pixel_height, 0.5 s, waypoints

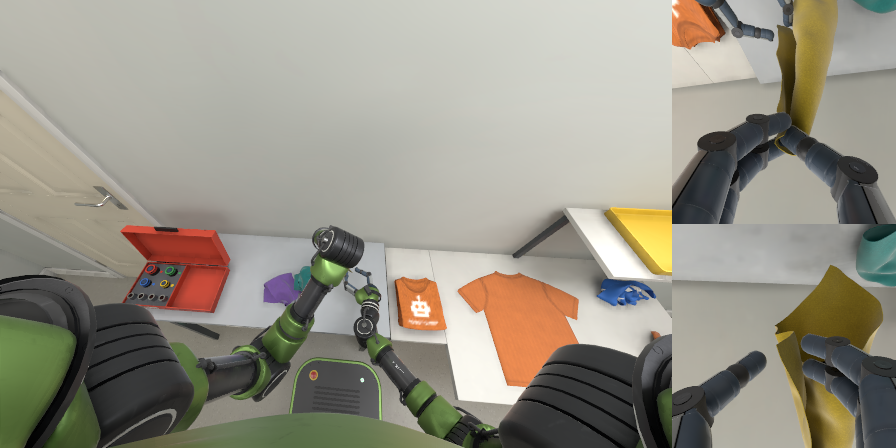R 65 832 367, -42 26 87, -90 0 -44, 29, tips 0 -23 145, 12 22 147, -12 22 147. L 17 619 376, 30 84 45, -90 10 41, 0, tips 0 5 145, 12 -3 147, -12 -2 147. Base. Camera 951, 0 81 59, 100 0 0

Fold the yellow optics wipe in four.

R350270117500500500501t500500500i500500499m500501500 L340242332t500478487i500516492m500519490 B500500500
